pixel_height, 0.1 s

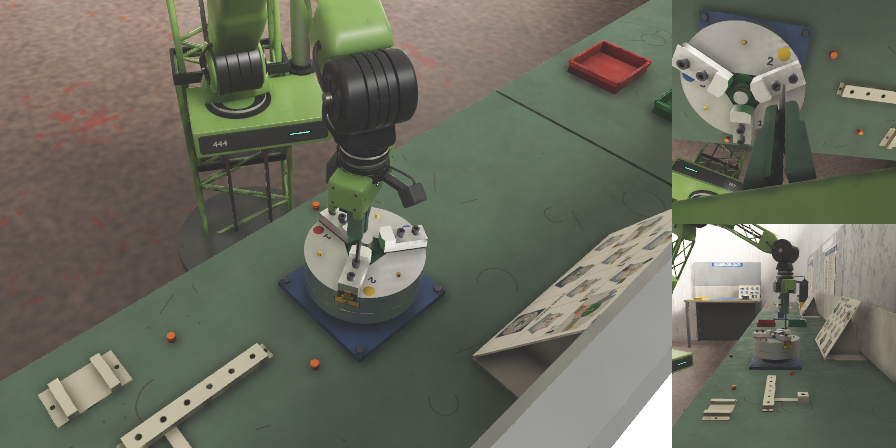R 46 623 582, 0 100 0, -43 0 -90, 5. Base. Camera 838, 2 72 70, 100 -2 0

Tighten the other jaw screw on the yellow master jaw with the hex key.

R356232216500458500495 B500500500
